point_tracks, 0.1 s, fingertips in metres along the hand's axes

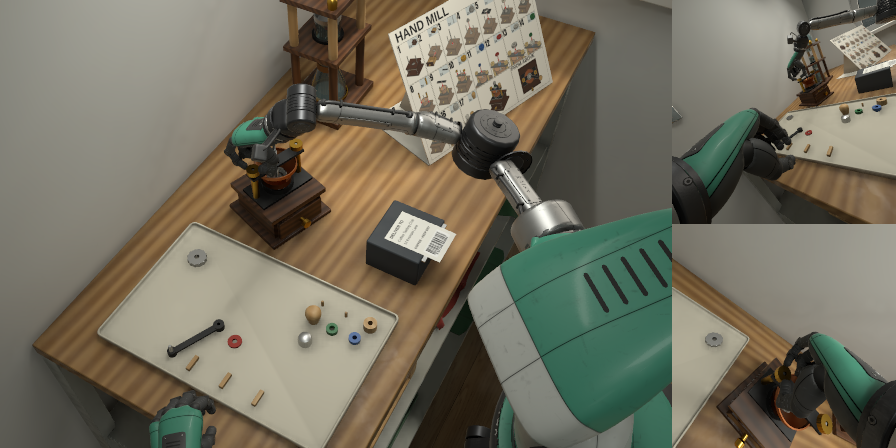R -157 -98 1365, -1 63 78, -87 -39 30, 10, tips 11 29 106, 18 64 108, 6 45 64, -10 42 57, -22 41 52. L -193 297 1090, 14 10 99, 21 97 -13, 16, tips 15 -32 124, 21 -62 125, 4 -62 125, -13 -63 122, -28 -65 109. Base. Camera 2004, -1 -63 -78
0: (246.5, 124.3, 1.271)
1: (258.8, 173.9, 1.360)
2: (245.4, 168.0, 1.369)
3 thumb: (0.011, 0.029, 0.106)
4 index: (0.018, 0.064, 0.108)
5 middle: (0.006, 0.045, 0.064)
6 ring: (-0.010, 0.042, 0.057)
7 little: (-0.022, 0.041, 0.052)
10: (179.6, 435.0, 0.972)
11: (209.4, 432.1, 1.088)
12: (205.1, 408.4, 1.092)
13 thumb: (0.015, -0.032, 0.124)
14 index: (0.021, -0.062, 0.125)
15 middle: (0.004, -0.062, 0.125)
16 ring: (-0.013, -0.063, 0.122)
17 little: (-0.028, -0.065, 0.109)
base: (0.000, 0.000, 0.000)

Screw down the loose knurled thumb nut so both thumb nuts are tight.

0: (245.9, 124.4, 1.273)
1: (256.0, 172.9, 1.363)
2: (247.1, 169.1, 1.370)
3 thumb: (0.025, 0.056, 0.090)
4 index: (0.024, 0.037, 0.090)
6 ring: (-0.010, 0.043, 0.056)
7 little: (-0.022, 0.042, 0.051)
10: (178.7, 434.5, 0.973)
11: (208.7, 431.8, 1.089)
12: (204.3, 408.1, 1.094)
13 thumb: (0.015, -0.031, 0.124)
15 middle: (0.004, -0.063, 0.125)
17 little: (-0.028, -0.064, 0.109)
